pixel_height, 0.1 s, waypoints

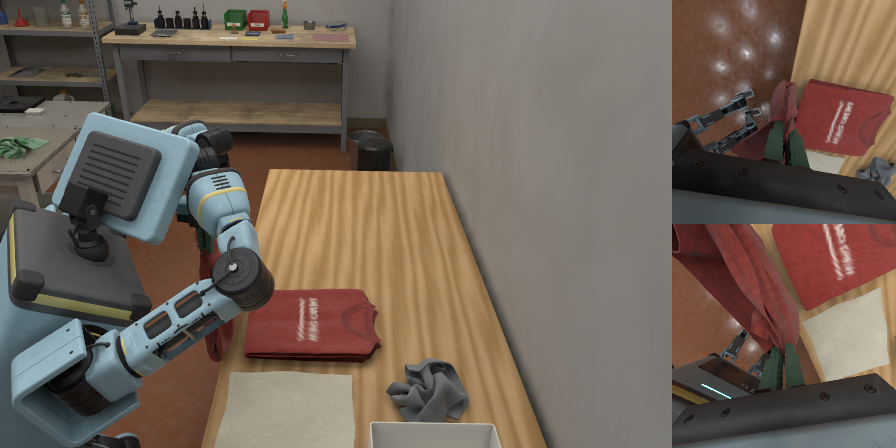R -285 714 1133, -1 100 -1, 98 1 -22, 6. L -288 740 1329, 0 100 0, 100 0 -4, 5. Base. Camera 1041, 1 49 87, 100 -2 0

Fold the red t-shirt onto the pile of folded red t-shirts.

R206247328500500500499 L220216301500500500495 B500500500
